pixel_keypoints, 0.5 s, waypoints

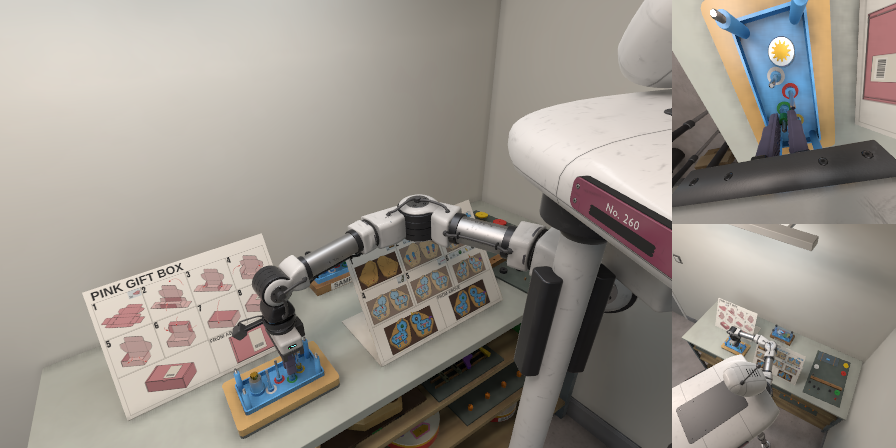R -105 320 843, 9 88 46, -49 -36 79, 12. Base. Camera 730, -9 -88 -46

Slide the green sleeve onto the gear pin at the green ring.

R446659512456723516452714506 B500500500
